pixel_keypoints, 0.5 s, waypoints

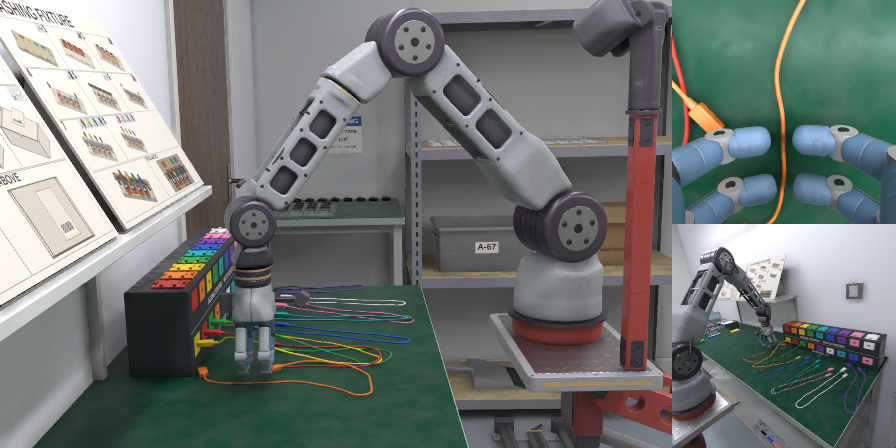R -130 243 1285, 3 99 17, 1 17 -99, 13, tips 18 -16 129, 18 14 129, -18 14 128, -18 -13 129. Base. Camera 476, -2 -99 -17

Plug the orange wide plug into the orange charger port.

R418636504422736501421746506t500505501i500497502m500497502r500503502 B500500500
